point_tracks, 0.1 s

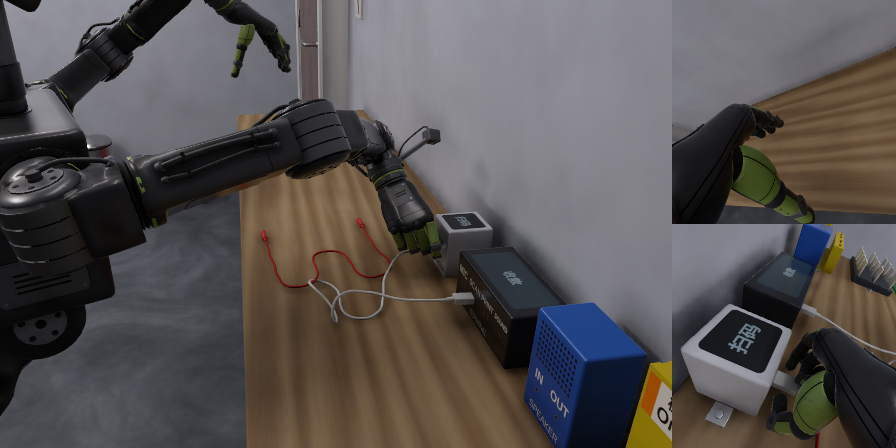R 167 51 1005, 36 84 40, 17 36 -92, 18, tips 16 24 107, 17 70 108, 6 44 73, -10 40 62, -22 40 57. L -158 -327 1209, 0 90 43, -85 22 -47, 96, tips 15 12 123, 21 -106 124, 4 -106 125, -13 -107 122, -28 -104 102. Base. Camera 512, 0 -90 -43
0: (409.0, 193.1, 0.957)
1: (426.9, 247.8, 1.022)
2: (433.8, 256.6, 0.988)
3: (0.016, 0.024, 0.107)
4: (0.017, 0.070, 0.108)
5: (0.006, 0.044, 0.073)
6: (-0.010, 0.040, 0.062)
7: (-0.022, 0.040, 0.057)
10: (256.9, 7.7, 1.158)
11: (234.5, 70.9, 1.182)
12: (284.9, 65.6, 1.236)
13: (0.015, 0.012, 0.123)
14: (0.021, -0.106, 0.124)
15: (0.004, -0.106, 0.125)
16: (-0.013, -0.107, 0.122)
17: (-0.028, -0.104, 0.102)
base: (0.000, 0.000, 0.000)

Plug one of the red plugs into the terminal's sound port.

0: (409.5, 193.2, 0.957)
1: (427.3, 248.0, 1.022)
2: (434.2, 256.7, 0.988)
3: (0.017, 0.024, 0.107)
5: (0.006, 0.043, 0.074)
6: (-0.010, 0.041, 0.065)
7: (-0.021, 0.039, 0.058)
10: (257.0, 7.7, 1.158)
11: (234.6, 70.9, 1.182)
12: (284.9, 65.6, 1.236)
